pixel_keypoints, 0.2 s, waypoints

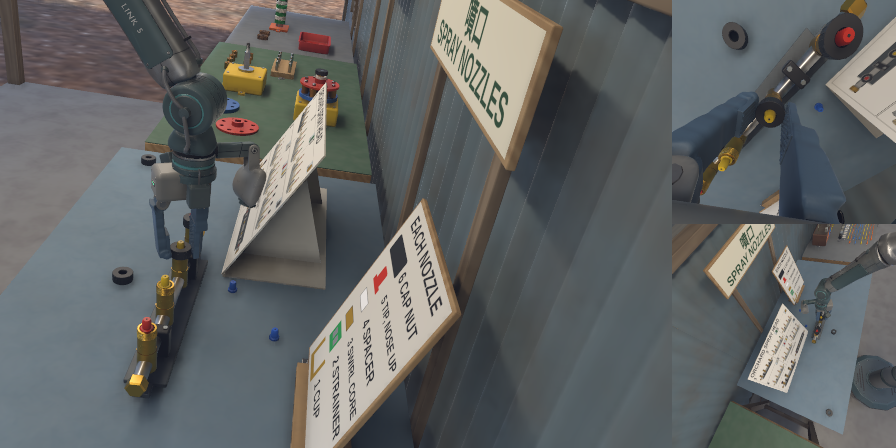R -239 40 973, -15 86 49, 89 -9 44, 32. Base. Camera 1460, 16 -86 -48

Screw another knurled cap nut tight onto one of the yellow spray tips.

R355442488343534506363548469 B499500500
